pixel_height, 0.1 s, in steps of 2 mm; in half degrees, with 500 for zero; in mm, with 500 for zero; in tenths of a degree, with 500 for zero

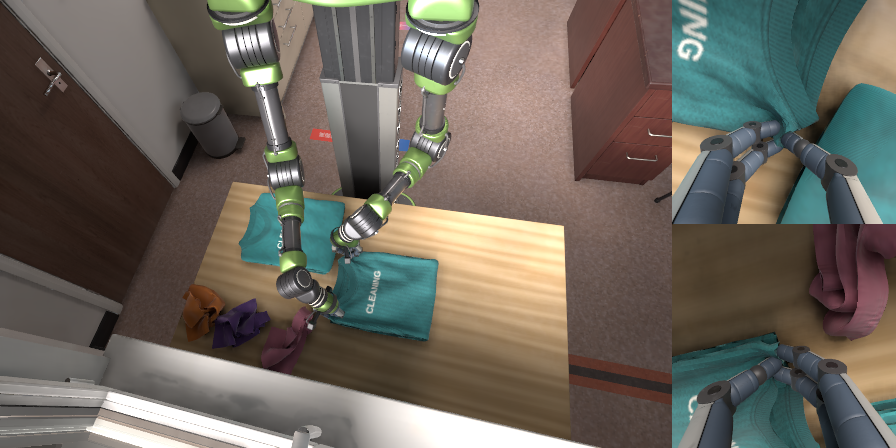R -160 1200 289, 0 100 0, -92 0 38, 0, tips 0 -11 142, 12 0 146, -12 -5 142. L -99 1202 490, 0 100 0, -100 0 -3, 0, tips 0 5 145, 12 -12 144, -12 -7 148. Base. Camera 2022, -10 89 44, 99 11 0

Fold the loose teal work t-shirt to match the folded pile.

R328311411500500500500t500507498i500499496m500507500 L347251410t500493494i500505499m500508493 B500500500
